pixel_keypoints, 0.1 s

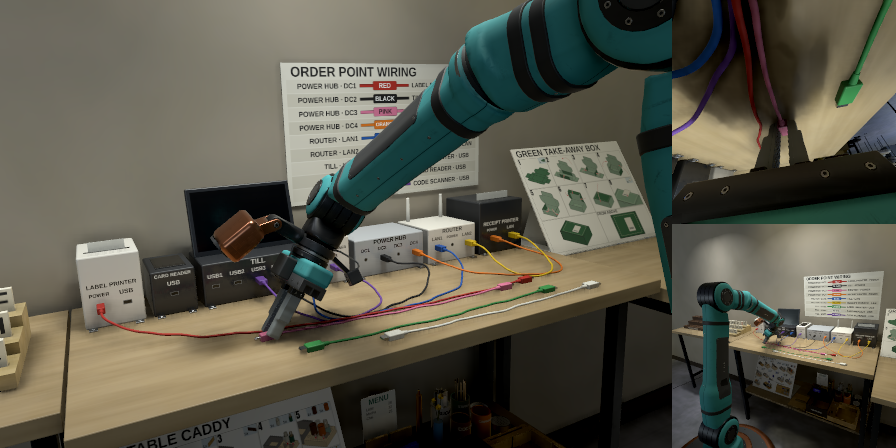R -100 166 814, -46 88 -11, 49 14 -86, 12. Camera 330, -5 -98 -19

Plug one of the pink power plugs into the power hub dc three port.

R484526500448622496452627508
